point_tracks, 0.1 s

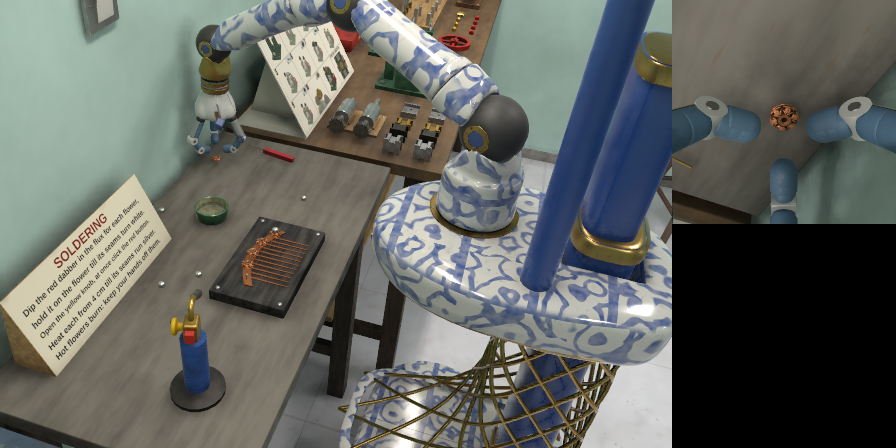R -272 -170 1482, -10 79 61, -96 -24 16, 32, tips 0 -24 132, 21 11 132, -20 12 132. Base. Camera 821, 6 -79 -61
0: (214.3, 100.6, 1.409)
1: (225.7, 150.8, 1.478)
2: (204.6, 145.7, 1.487)
3: (0.000, -0.024, 0.132)
4: (0.021, 0.011, 0.132)
5: (-0.020, 0.012, 0.132)
base: (0.000, 0.000, 0.000)

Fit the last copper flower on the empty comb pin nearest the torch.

0: (213.3, 99.6, 1.413)
1: (224.1, 149.6, 1.483)
2: (203.2, 144.0, 1.492)
5: (-0.020, 0.011, 0.132)
